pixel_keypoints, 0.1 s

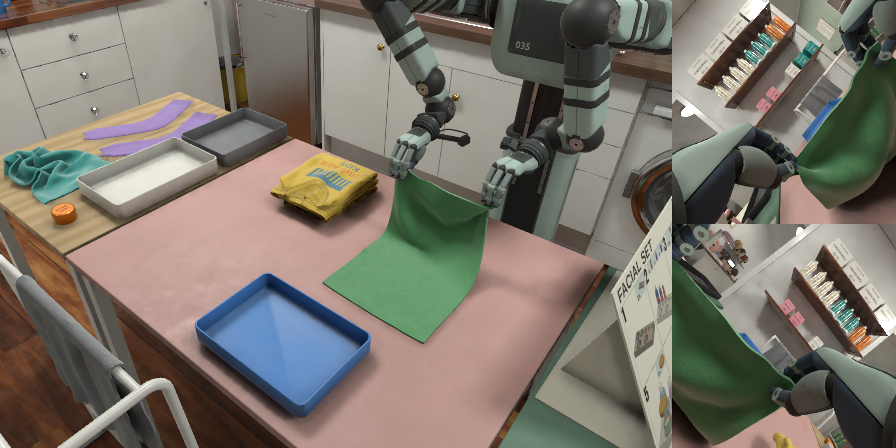R 148 -106 1136, -34 93 12, -48 -7 -87, 0, tips 13 36 103, 17 48 105, 3 49 104, -10 44 103. L 309 -51 1042, -43 88 19, 62 13 77, 0, tips 13 -39 102, 18 -46 104, 3 -48 105, -10 -43 102. Base. Camera 1534, 0 -81 -59

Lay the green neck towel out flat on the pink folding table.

R587356512569433511567431516t502508497i500492497m500498499r500500500 L680387514654467515650465516t502494498i499505498m500503499r500499500 B500500500
